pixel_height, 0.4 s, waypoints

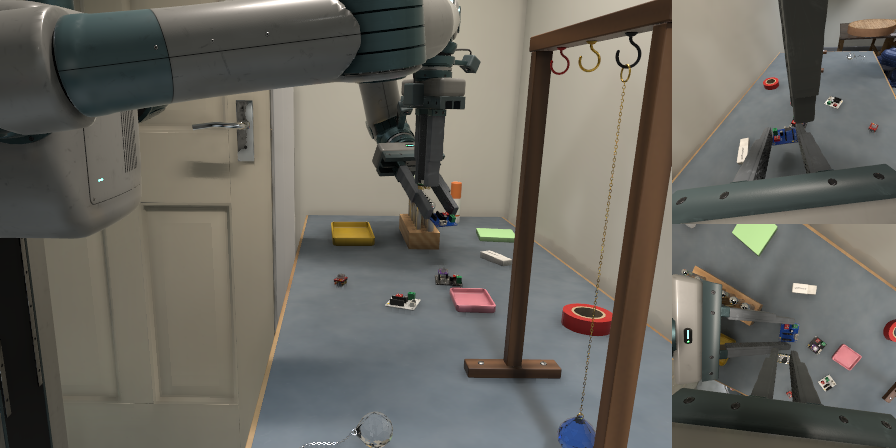R 159 139 913, -1 100 -1, 38 0 -93, 20. L 185 196 927, 31 54 -78, -93 0 -37, 41. Camera 294, 0 24 97, 100 -1 0

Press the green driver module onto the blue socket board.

R426178155500499500490 L438208098500501500490
